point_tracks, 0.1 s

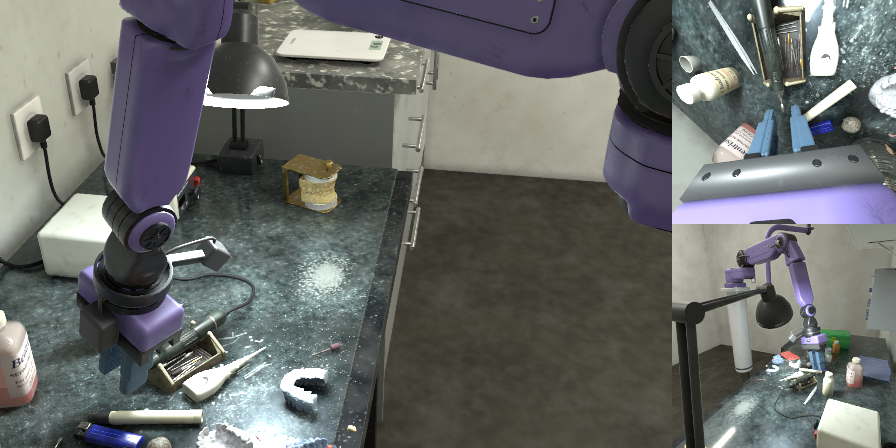R -218 148 800, -24 72 65, 75 57 -35, 22. Camera 583, 0 -86 -51
0: (130.6, 290.5, 0.722)
1: (109.0, 355.1, 0.807)
2: (135.7, 381.1, 0.793)

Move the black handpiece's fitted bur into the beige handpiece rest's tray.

0: (129.6, 298.2, 0.730)
1: (109.3, 362.3, 0.815)
2: (133.8, 386.3, 0.801)
